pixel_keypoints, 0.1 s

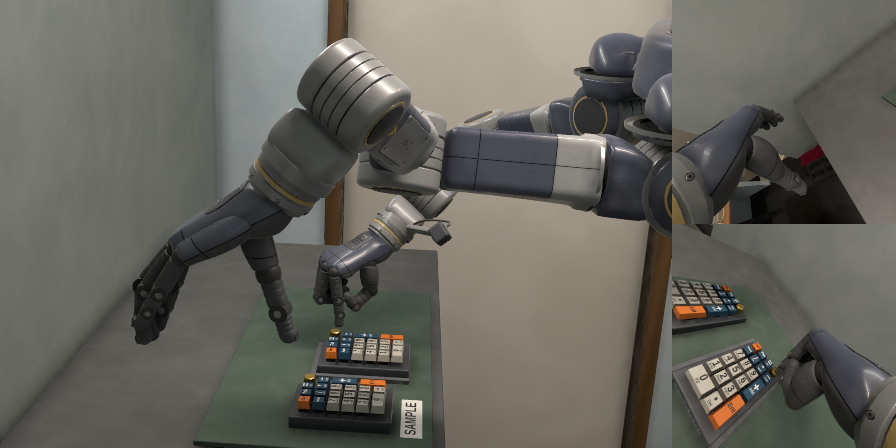R 3 143 1362, -21 96 21, -89 -9 -45, 0, tips 21 44 80, 18 45 124, 7 44 74, -10 40 66, -22 39 60. L -100 88 787, -2 95 30, 99 5 -11, 96, tips 15 12 123, 21 -106 124, 4 -106 125, -13 -107 122, -28 -104 102. Base. Camera 607, 2 -95 -30

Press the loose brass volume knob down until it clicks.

R517540503506653503494652503t500501500i500502500m500500500r500499501l500499500 L384450499451656499322643499 B500500500
